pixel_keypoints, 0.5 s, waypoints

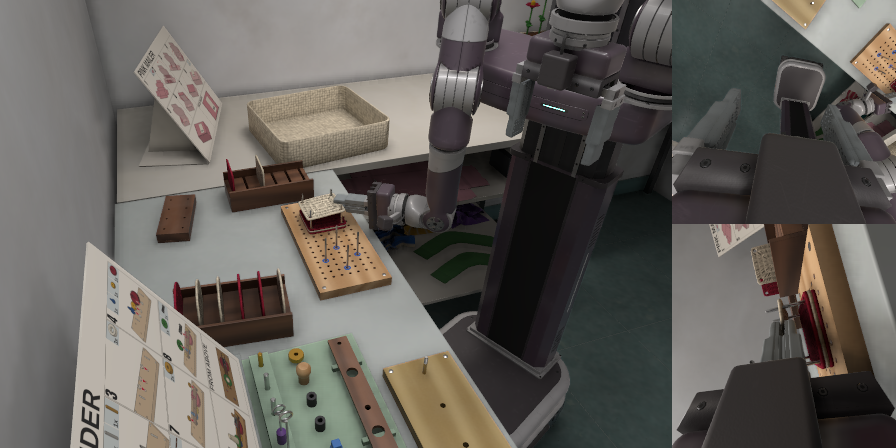R 10 -50 1204, -93 -12 35, 9 84 53, 4. L 274 -108 673, -1 82 58, -68 -42 59, 94. Base. Camera 718, 1 -82 -58

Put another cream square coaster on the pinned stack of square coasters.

R554477502503466506504475503 L739229500 B500500500
